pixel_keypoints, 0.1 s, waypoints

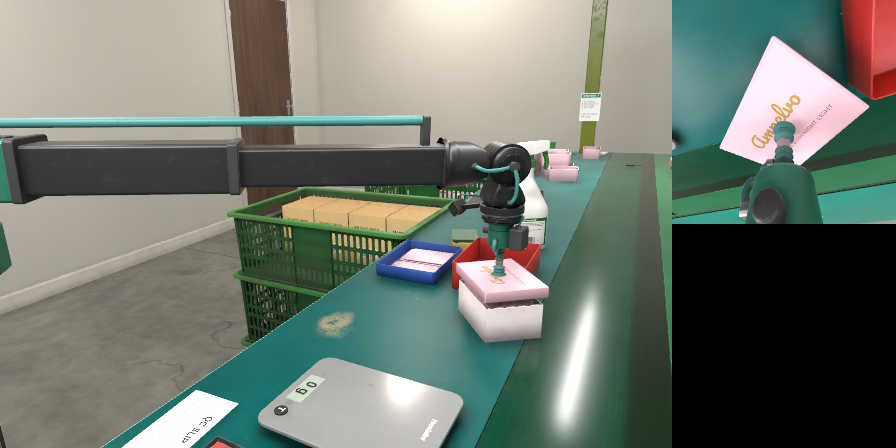R 279 89 826, 4 96 26, 63 -23 74, 0. Camera 407, -4 -96 -27

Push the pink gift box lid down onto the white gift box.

R664488506658591506663586506
